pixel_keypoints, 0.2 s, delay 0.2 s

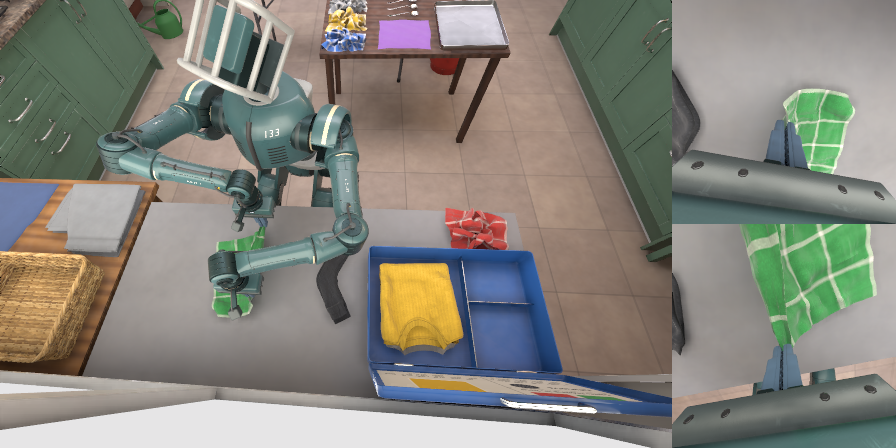R -230 -4 955, 5 46 88, -100 -4 8, 2. L -243 195 854, 3 47 88, -100 -4 5, 2. Base. Camera 1725, -5 -46 -89

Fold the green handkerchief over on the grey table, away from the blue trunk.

R433476527447504524438503525 L420589530429606527434606527 B500500500
